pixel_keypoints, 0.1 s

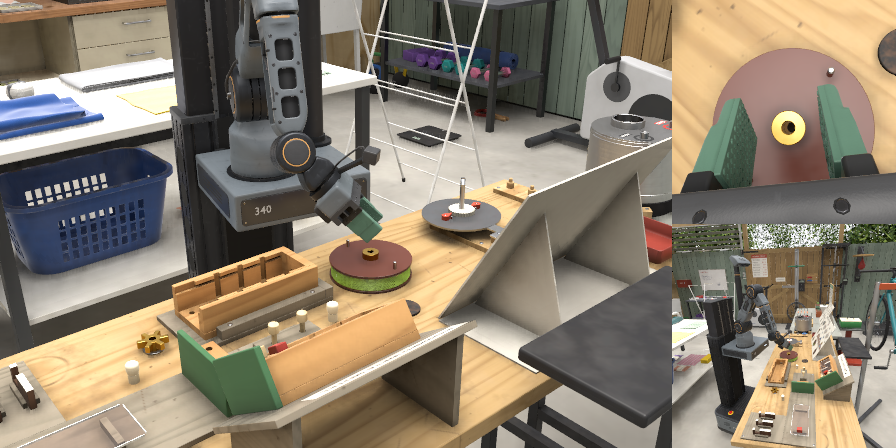R 61 2 1303, 72 65 23, -7 40 -91, 44. Base. Camera 630, -2 -91 -41

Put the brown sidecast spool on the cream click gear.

R485433501534490501534512501 B500500500
